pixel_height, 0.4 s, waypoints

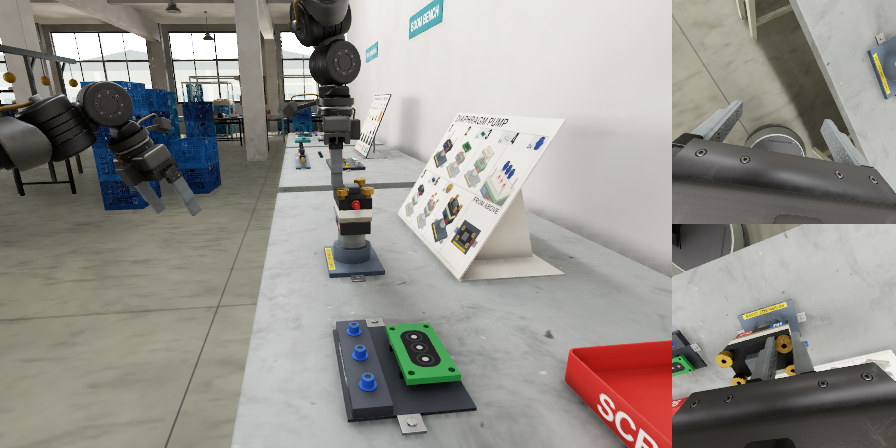R -1 145 756, 0 100 0, -3 0 100, 21. L -311 187 734, 32 91 27, 81 -11 -58, 110. Base. Camera 298, -1 29 96, 100 2 0

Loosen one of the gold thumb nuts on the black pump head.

R336179153500384500479 L174206112500500500500 B500500500
